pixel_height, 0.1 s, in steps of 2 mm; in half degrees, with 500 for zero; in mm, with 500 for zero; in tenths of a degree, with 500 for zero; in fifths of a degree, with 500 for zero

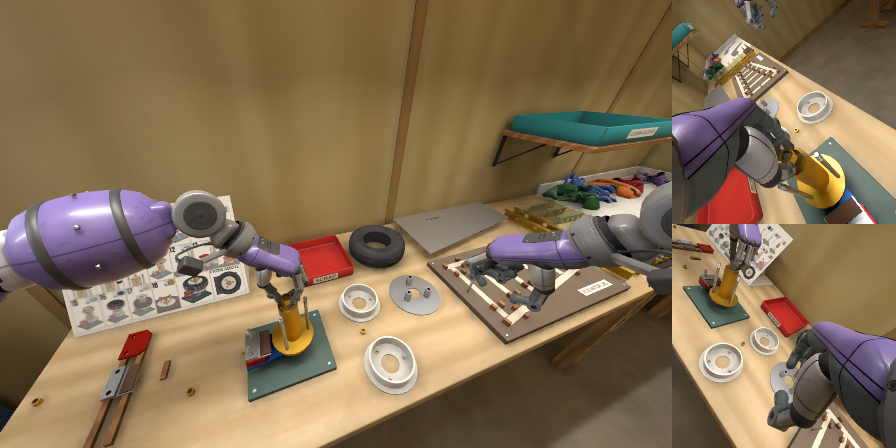R 270 306 254, 0 100 0, -69 0 72, 20, tips 17 23 106, 17 71 107, 6 43 74, -10 40 66. L -102 365 299, 0 100 0, -99 0 -17, 11, tips 15 -35 123, 24 -63 126, 6 -59 125, -10 -40 60. Base. Head 1 33. Camera 1373, 0 54 84, 100 0 0

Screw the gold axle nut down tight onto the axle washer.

R495293534500500500501t500500500i500500500m500500500r500500499 L284295504500556500489t501491497i499508498m500504498r500499498 B500500500 E501499
